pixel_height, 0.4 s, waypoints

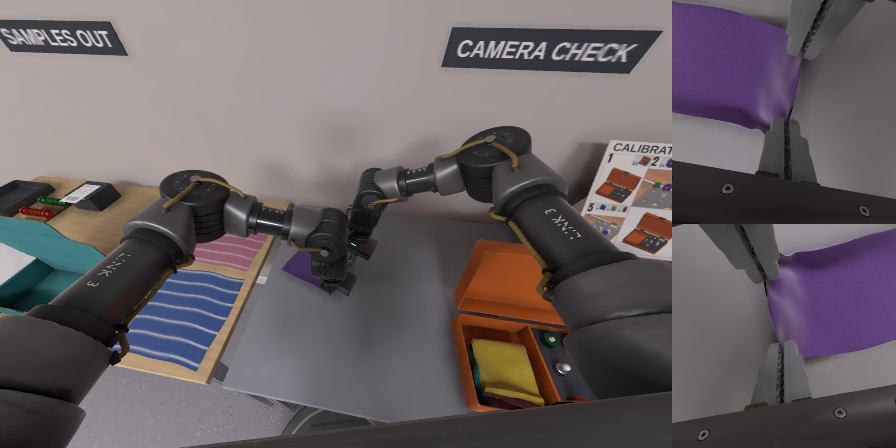R 41 604 399, -18 97 -18, -86 -7 50, 3. L 1 604 329, 6 97 25, 86 7 -50, 2. Base. Head -5 46. Camera 659, 0 72 69, 100 0 0

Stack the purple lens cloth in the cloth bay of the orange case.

R344239184500516500499 L326258183499516500498 B500500500
